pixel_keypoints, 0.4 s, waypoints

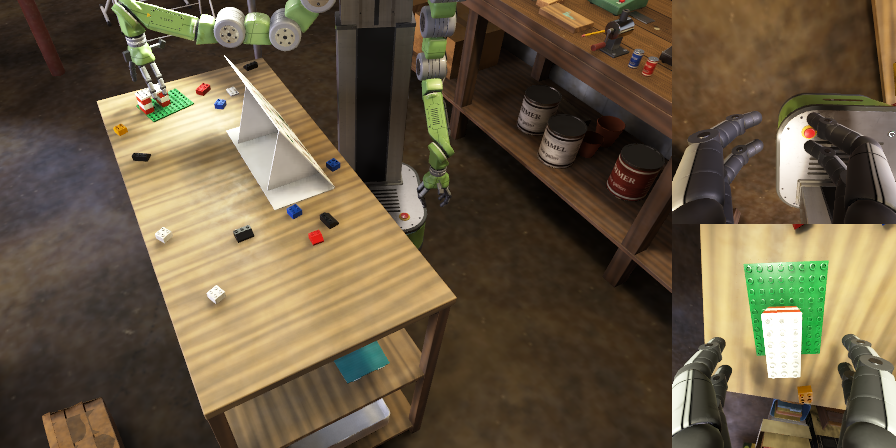R -634 -472 1785, 0 70 72, 66 54 -52, 126, tips 19 -74 147, 18 73 147, -18 74 147, -18 -73 147. L 371 -88 2021, 2 68 73, -100 5 -2, 49, tips 18 33 146, 18 -33 146, -18 -33 146, -18 33 146. Base. Camera 1865, -2 -68 -73

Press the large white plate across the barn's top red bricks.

R304242500309278502318305498t500512500i500490500m500490500r500510500 L599430500584465500605464500t500500500i500499500m500499500r500501500
